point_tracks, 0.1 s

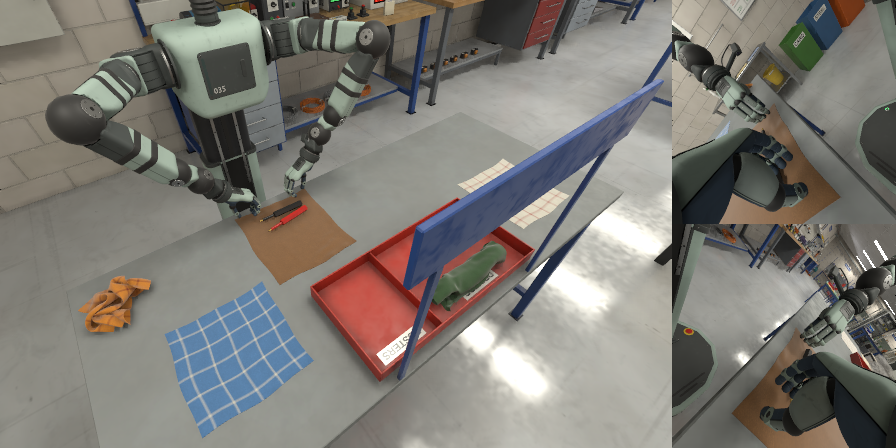R -282 -37 1064, 0 70 72, 83 -40 39, 30, tips 13 18 104, 18 61 106, 3 61 105, -10 61 102. L -131 -117 1138, 1 70 72, 78 -46 43, 30, tips 13 -18 105, 18 -60 105, 4 -60 105, -10 -61 102. Base. Camera 770, -1 -69 -72
0: (236.5, 181.0, 0.978)
1: (237.0, 214.4, 1.054)
2: (252.1, 208.2, 1.074)
3: (0.013, 0.018, 0.104)
4: (0.018, 0.061, 0.106)
5: (0.003, 0.061, 0.105)
6: (-0.010, 0.061, 0.102)
10: (292.0, 158.0, 1.052)
11: (301.9, 184.9, 1.149)
12: (289.5, 191.0, 1.127)
13: (0.013, -0.018, 0.105)
14: (0.018, -0.060, 0.105)
15: (0.004, -0.060, 0.105)
16: (-0.010, -0.061, 0.102)
base: (0.000, 0.000, 0.000)

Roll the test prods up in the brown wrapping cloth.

0: (237.3, 183.5, 0.983)
1: (237.8, 216.5, 1.060)
2: (252.8, 210.3, 1.079)
10: (292.2, 160.2, 1.058)
11: (301.9, 186.8, 1.154)
12: (289.8, 193.0, 1.133)
13: (0.012, -0.018, 0.105)
15: (0.004, -0.061, 0.105)
